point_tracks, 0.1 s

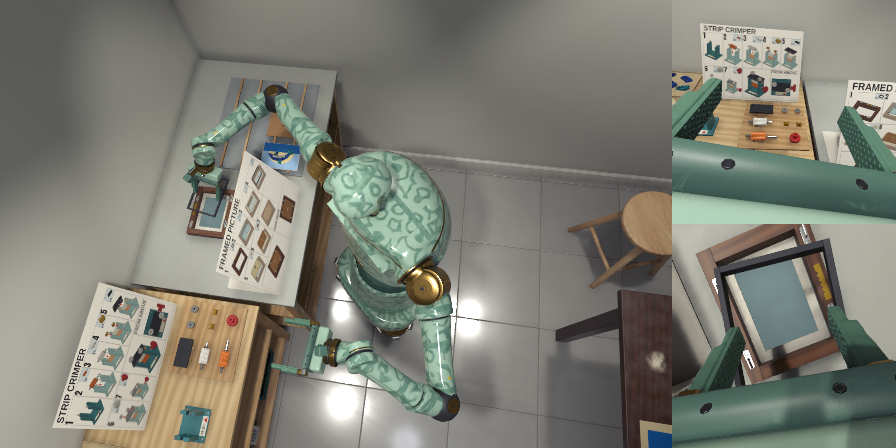R -466 -112 1726, -14 67 72, -95 -30 9, 79. L -138 311 1245, -95 -9 31, 22 -87 45, 110. Base. Camera 1659, -7 -34 -94
0: (204.3, 167.0, 1.639)
1: (218.7, 196.2, 1.721)
2: (193.5, 188.2, 1.730)
10: (325.4, 350.1, 1.208)
11: (288.7, 318.5, 1.274)
12: (275.1, 367.3, 1.216)
base: (0.000, 0.000, 0.000)

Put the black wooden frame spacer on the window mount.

0: (203.5, 176.6, 1.662)
1: (219.8, 204.9, 1.743)
2: (192.7, 200.1, 1.746)
10: (325.4, 350.1, 1.208)
11: (288.8, 318.5, 1.274)
12: (275.2, 367.3, 1.216)
